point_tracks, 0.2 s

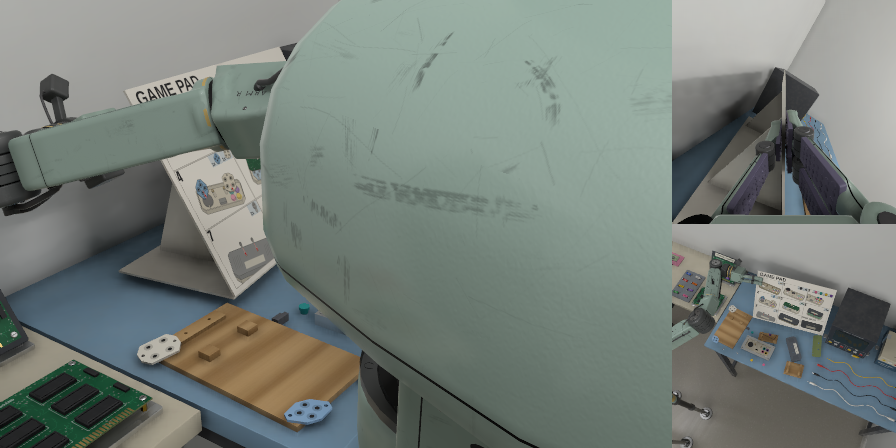R -237 -127 913, 41 -30 86, 81 -32 -50, 3. Base. Camera 487, 0 -91 -41
0: (85.8, 144.2, 0.810)
1: (146.0, 128.5, 0.919)
2: (157.8, 121.7, 0.908)
base: (0.000, 0.000, 0.000)

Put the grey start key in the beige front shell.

0: (72.4, 142.1, 0.816)
1: (136.4, 126.0, 0.923)
2: (146.5, 120.1, 0.913)
